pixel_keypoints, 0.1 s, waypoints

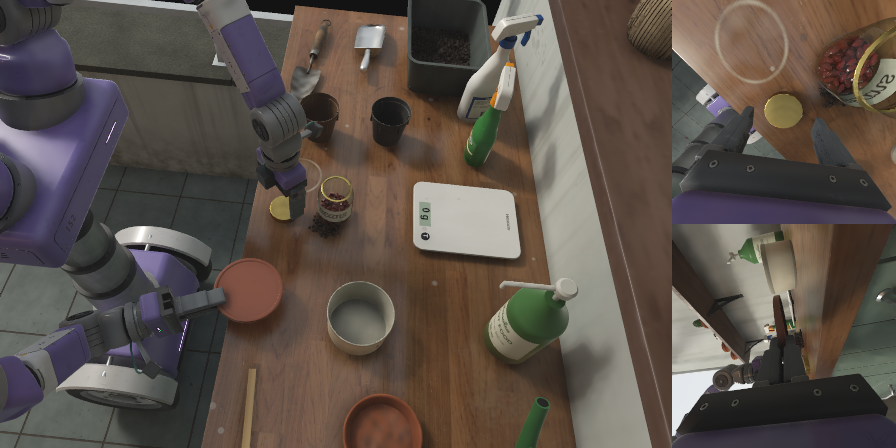R -209 133 857, 94 -24 22, -7 52 85, 8. L -105 -55 972, -5 52 85, 61 70 -38, 81. Camera 862, 5 -52 -85

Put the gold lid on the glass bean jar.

R328628446400593451401600444 L445403500462484500434434500
